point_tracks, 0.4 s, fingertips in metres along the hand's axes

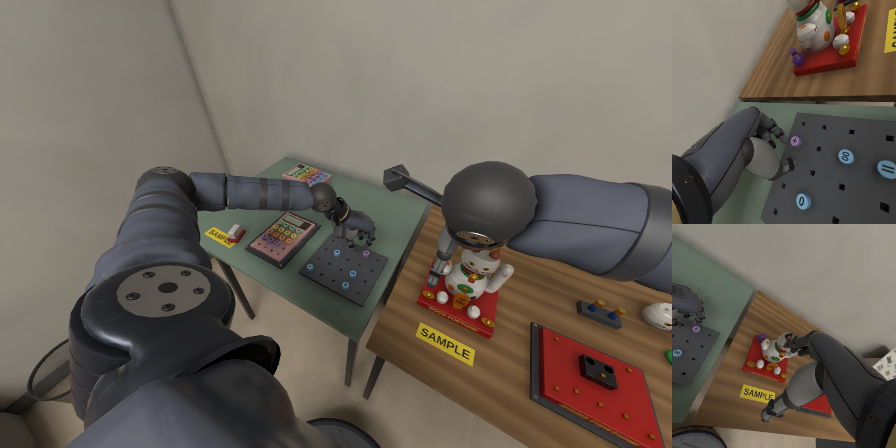R 195 61 416, 0 72 69, 67 -51 53, 96, tips 15 -12 123, 21 106 124, 4 106 125, -13 107 122, -28 104 102. L 74 66 724, 2 71 70, -97 18 -16, 12, tips 15 -27 124, 16 -66 126, 6 -43 74, -10 -41 66, -22 -39 60. Base. Camera 602, 0 -72 -69
0: (474.9, 204.5, 0.333)
1: (431.8, 279.3, 0.385)
2: (460.1, 239.7, 0.447)
3 thumb: (0.015, -0.012, 0.123)
4 index: (0.021, 0.106, 0.124)
5 middle: (0.004, 0.106, 0.125)
6 ring: (-0.013, 0.107, 0.122)
7 little: (-0.028, 0.104, 0.102)
10: (361.6, 215.5, 0.640)
11: (354.3, 245.7, 0.721)
12: (364.4, 243.6, 0.726)
13 thumb: (0.015, -0.027, 0.124)
14 index: (0.016, -0.066, 0.126)
15 middle: (0.006, -0.043, 0.074)
16 ring: (-0.010, -0.041, 0.066)
17 little: (-0.022, -0.039, 0.060)
base: (0.000, 0.000, 0.000)

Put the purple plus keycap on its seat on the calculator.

0: (475.1, 204.5, 0.332)
1: (431.8, 279.4, 0.384)
2: (460.2, 239.7, 0.446)
10: (369.0, 221.3, 0.650)
11: (361.0, 250.4, 0.731)
12: (371.1, 248.3, 0.736)
13 thumb: (0.014, -0.028, 0.124)
14 index: (0.015, -0.065, 0.126)
15 middle: (0.007, -0.044, 0.075)
16 ring: (-0.010, -0.041, 0.065)
17 little: (-0.021, -0.039, 0.060)
